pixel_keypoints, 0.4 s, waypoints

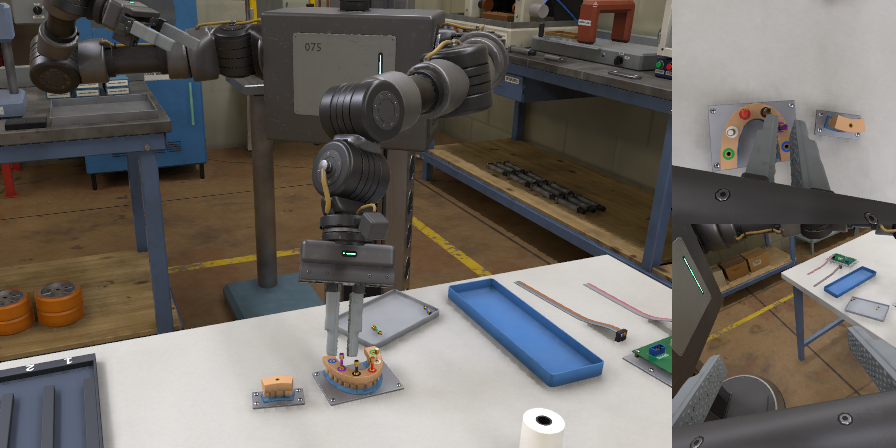R -272 -316 1179, 89 46 -2, -15 26 -95, 110. L 7 143 794, -5 98 -17, -99 -7 -10, 13. Camera 480, 0 -93 -37

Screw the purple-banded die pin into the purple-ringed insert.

R285184500 L510533501494682501517683500
